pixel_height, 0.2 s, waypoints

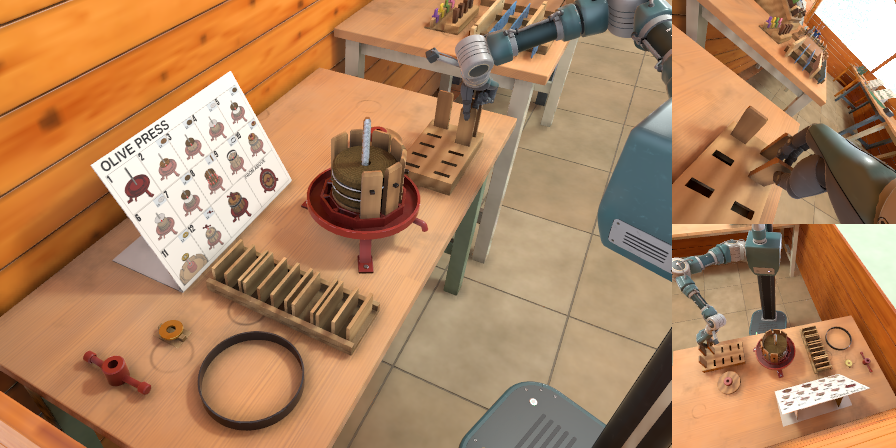R 342 710 1224, 1 100 0, 49 0 87, 6, tips 15 37 125, 24 57 126, 6 58 125, -10 40 60, -21 40 54. Base. Camera 838, 1 67 75, 100 -1 0

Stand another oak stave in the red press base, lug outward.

R468110133500500500494t502516495i498492497m500493496r500501498l500500498 B500500500
